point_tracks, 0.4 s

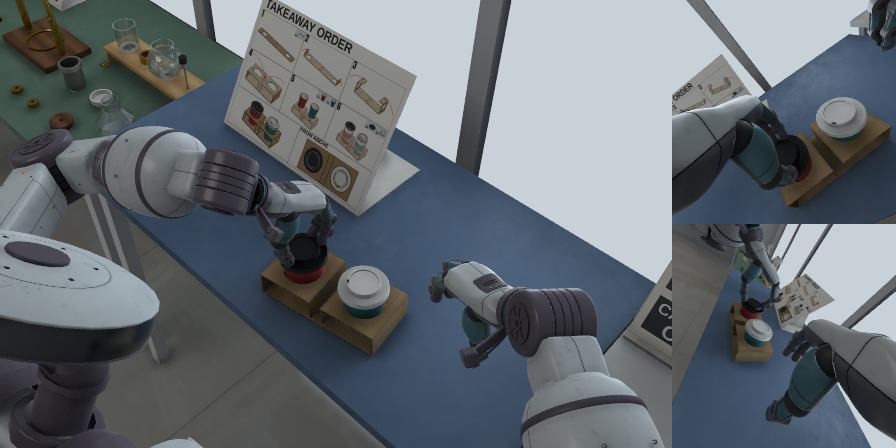R 184 152 1113, -6 55 83, -33 -80 50, 94, tips 21 1 153, 30 115 154, 6 115 155. L -56 37 1263, 3 67 74, -71 54 -46, 51, tips 22 -23 153, 30 -95 154, 6 -94 154. Base. Camera 1067, 0 -68 -73
0: (473.6, 285.2, 1.013)
1: (472.8, 356.7, 1.084)
2: (441.3, 291.4, 1.142)
3: (0.021, 0.001, 0.153)
4: (0.030, 0.115, 0.154)
5: (0.006, 0.115, 0.155)
10: (298.0, 196.1, 1.174)
11: (287.2, 256.4, 1.247)
12: (317.5, 233.5, 1.280)
13: (0.022, -0.023, 0.153)
14: (0.030, -0.095, 0.154)
15: (0.006, -0.094, 0.154)
base: (0.000, 0.000, 0.000)

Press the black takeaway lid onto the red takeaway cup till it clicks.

0: (474.3, 284.4, 1.015)
1: (473.4, 356.0, 1.086)
2: (441.9, 290.9, 1.144)
5: (0.006, 0.116, 0.155)
10: (298.1, 195.7, 1.173)
11: (288.0, 255.2, 1.247)
12: (317.2, 233.1, 1.278)
13: (0.022, -0.024, 0.153)
14: (0.030, -0.095, 0.155)
15: (0.006, -0.092, 0.154)
